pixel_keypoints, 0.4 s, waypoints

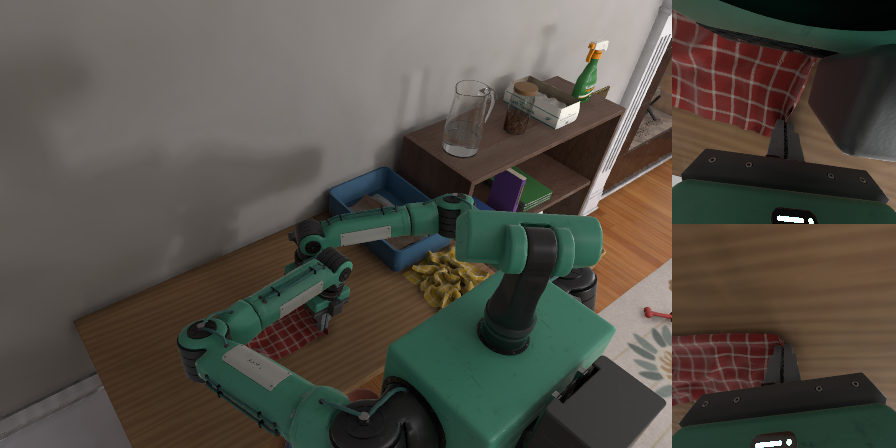R -91 197 1498, -13 79 60, 77 -30 56, 2. L -36 261 1429, -14 78 61, 77 -30 56, 2. Base. Camera 1158, 4 -75 -66

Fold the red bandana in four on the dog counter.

R482543511471596504479592508 L504586511499632509490638505
